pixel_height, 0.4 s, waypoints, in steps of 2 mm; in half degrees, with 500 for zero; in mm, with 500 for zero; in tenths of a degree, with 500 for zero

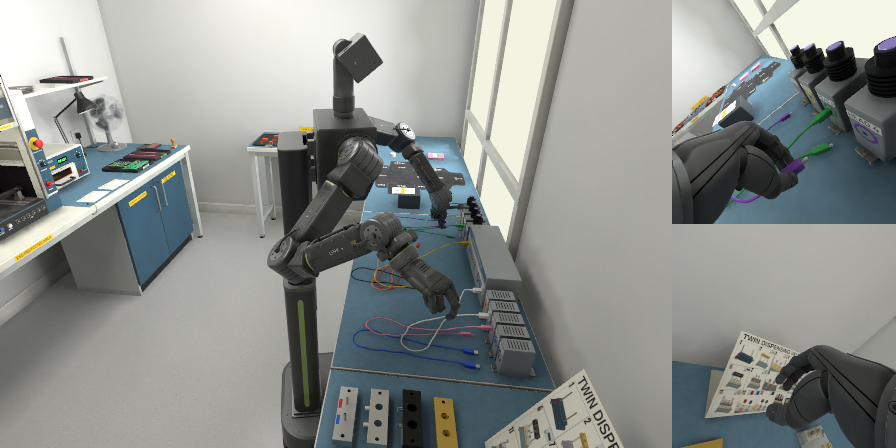R 206 538 644, 26 95 -14, 66 -29 -69, 25, tips 12 20 105, 20 58 105, 5 58 105, -8 33 55, -18 32 50. L 442 820 1540, 9 100 -1, -15 1 -99, 7, tips 12 -30 104, 19 -49 105, 5 -49 105, -9 -36 47, -18 -35 43. Base. Camera 1698, -1 46 89, 100 1 0

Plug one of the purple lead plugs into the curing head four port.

R441309581500500500499t500500500i500501501m500500500l500500499 L440226438500499501493t501482493i499510496m499510495r500500500l501501501 B500499499
